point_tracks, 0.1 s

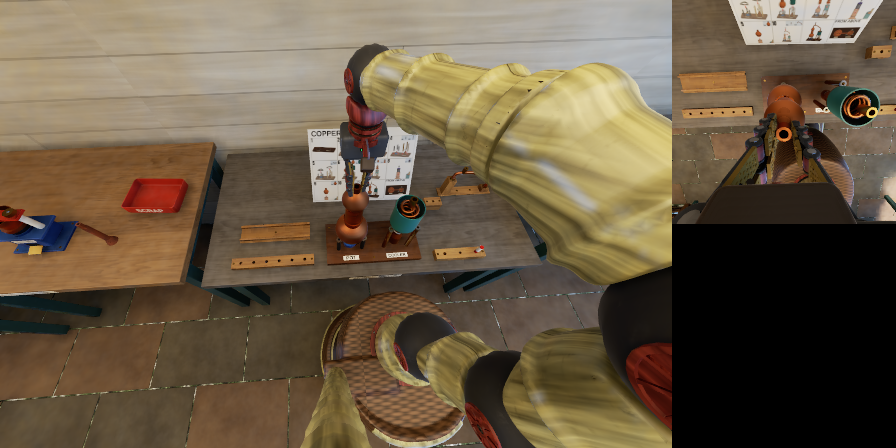R 55 -101 612, 0 47 89, 100 -6 4, 21. Base. Camera 872, 0 -47 -88
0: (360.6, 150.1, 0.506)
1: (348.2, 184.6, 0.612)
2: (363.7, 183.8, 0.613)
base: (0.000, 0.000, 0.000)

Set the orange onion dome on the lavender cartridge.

0: (360.3, 151.8, 0.511)
1: (349.4, 185.7, 0.616)
2: (362.1, 185.0, 0.617)
